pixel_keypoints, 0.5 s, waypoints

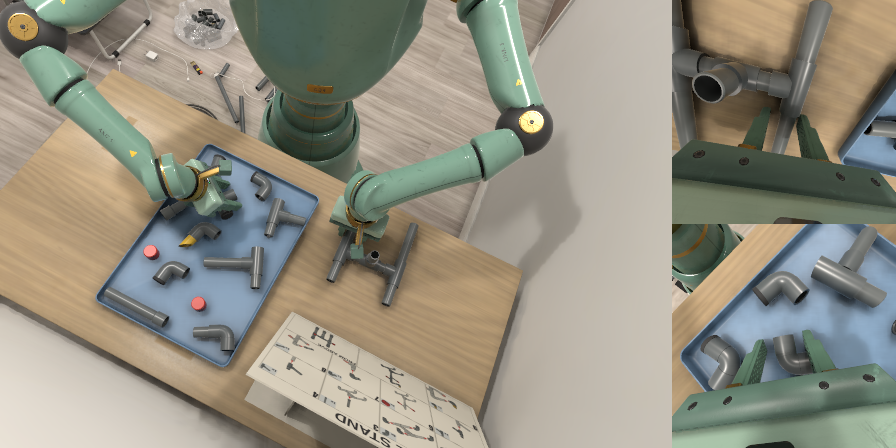R -239 -64 968, 35 9 93, 51 82 -27, 50. L 36 24 971, -12 36 92, -92 -38 3, 37. Base. Camera 921, 12 -36 -92

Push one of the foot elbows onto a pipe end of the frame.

R359442500390447495397466504 L524484500511512499519517500 B500500500
